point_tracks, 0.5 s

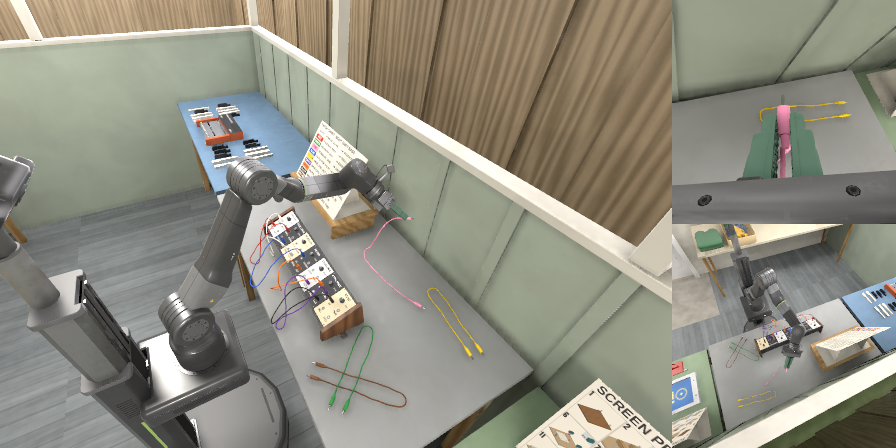R 230 -29 1123, 75 62 23, 12 22 -97, 9. Base. Camera 1012, 2 -76 -65
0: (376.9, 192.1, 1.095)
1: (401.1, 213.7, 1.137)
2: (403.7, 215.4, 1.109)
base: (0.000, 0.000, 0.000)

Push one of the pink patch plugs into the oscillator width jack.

0: (357.4, 193.5, 1.195)
1: (373.0, 216.7, 1.255)
2: (375.8, 217.7, 1.237)
